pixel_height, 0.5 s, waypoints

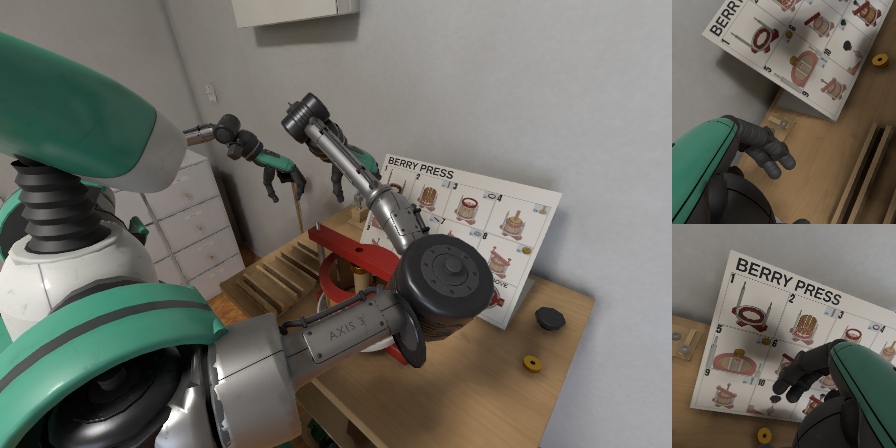R 8 312 601, -9 98 17, 90 1 45, 44, tips 15 17 125, 24 76 126, 6 77 126, -10 40 66, -21 39 60. L -172 378 741, 0 100 1, -98 0 -18, 44, tips 15 -17 124, 24 -77 126, 6 -77 125, -10 -40 65, -22 -39 59. Base. Camera 580, -5 54 84, 100 10 0

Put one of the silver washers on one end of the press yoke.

R353192268501499501501t500500500i500500500m500500500l500500500 L286195203500500499501t500501500i500499500m500499500r500500500l500500500 B515533475
